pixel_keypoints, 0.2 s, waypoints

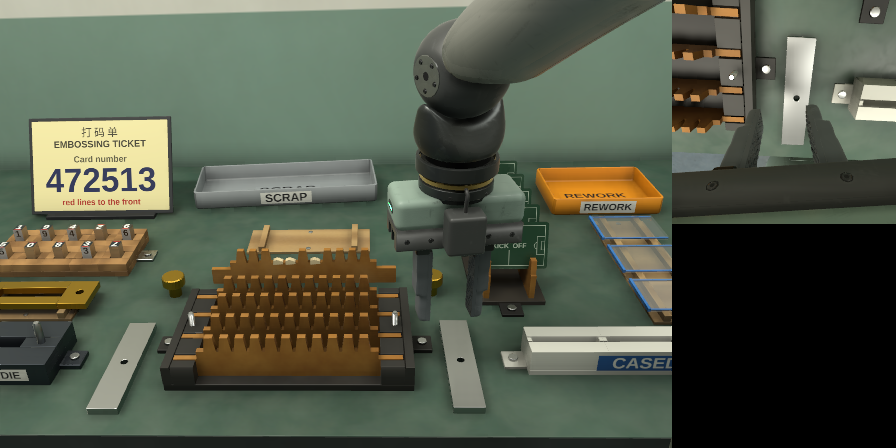R 106 74 636, 3 88 47, 99 -7 8, 38. Camera 1239, -3 -88 -47

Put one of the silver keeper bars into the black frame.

R631476509593645513653643503
